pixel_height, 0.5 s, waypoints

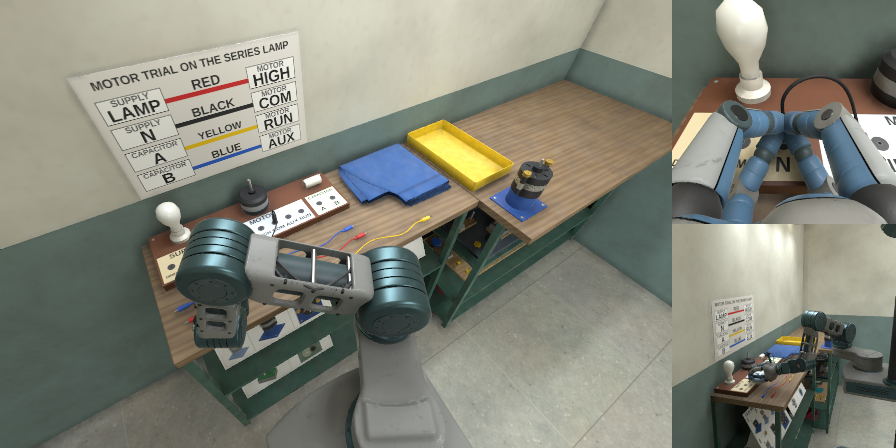R -352 683 536, -52 30 80, 71 67 20, 2, tips 0 -9 155, 8 0 155, 0 12 158, -14 0 157. Base. Camera 748, 0 74 67, 100 0 0

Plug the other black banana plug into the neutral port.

R206246057500500500498t500512493i479500486m500474483r524500484 B500500500
